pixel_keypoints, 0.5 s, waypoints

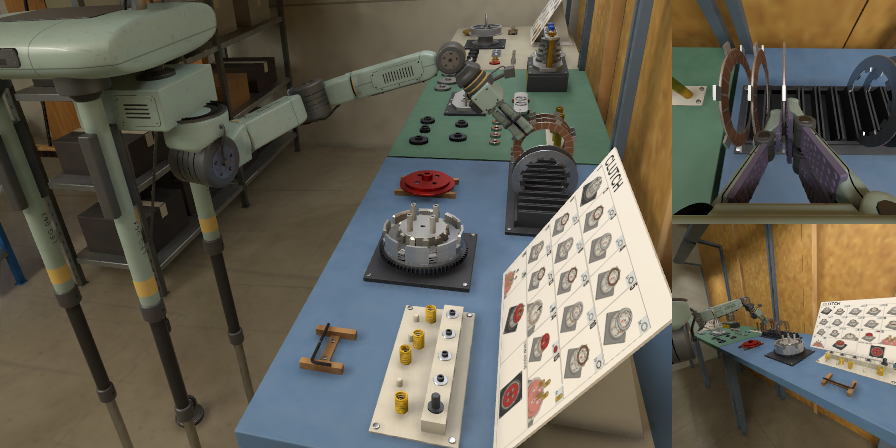R 453 -231 1308, 73 67 14, -29 49 -83, 2. Base. Camera 605, -8 -87 -49

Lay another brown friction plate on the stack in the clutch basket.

R647288491681339489681342494 B500500500
